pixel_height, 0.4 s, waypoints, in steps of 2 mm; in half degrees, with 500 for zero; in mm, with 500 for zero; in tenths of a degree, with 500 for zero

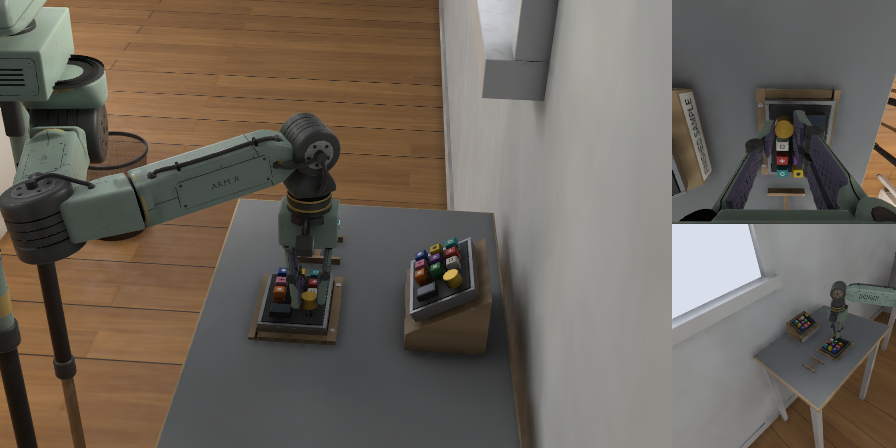R -25 825 1160, 0 100 1, -100 0 8, 23. Base. Camera 1694, 1 52 85, 100 -2 0

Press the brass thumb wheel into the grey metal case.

R308296429500501500492 B499500500
